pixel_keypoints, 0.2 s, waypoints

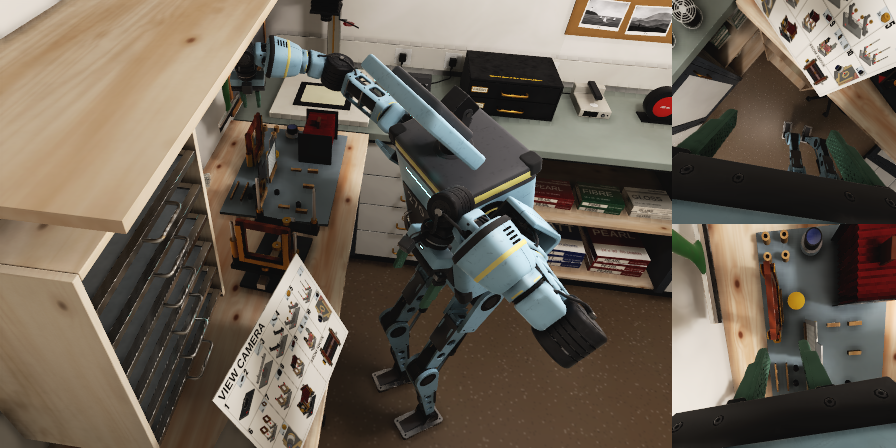R -294 -422 1757, 0 58 82, 100 -1 1, 36. L 164 126 1085, -27 77 58, -37 -64 67, 110. Base. Camera 1175, 3 -73 -68

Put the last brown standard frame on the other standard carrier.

R410274527408313527423315525 L595523500 B500500500
